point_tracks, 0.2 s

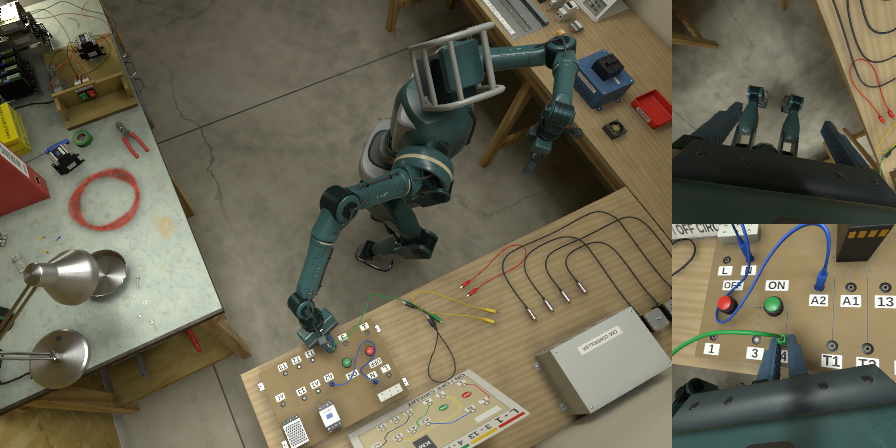R -16 370 1442, 39 71 59, -74 62 -26, 11. L 609 -217 1497, -1 40 92, -34 86 -38, 110. Base. Camera 1532, 1 -40 -92
0: (313.3, 322.6, 1.371)
1: (333.5, 342.3, 1.446)
2: (325.9, 349.3, 1.438)
10: (545.5, 131.7, 1.387)
11: (525.6, 170.6, 1.472)
12: (533.4, 137.1, 1.521)
base: (0.000, 0.000, 0.000)

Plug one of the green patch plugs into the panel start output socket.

0: (313.5, 323.9, 1.383)
1: (332.2, 344.6, 1.457)
2: (327.3, 349.2, 1.452)
10: (545.4, 131.9, 1.386)
11: (525.6, 170.8, 1.472)
12: (533.4, 137.2, 1.521)
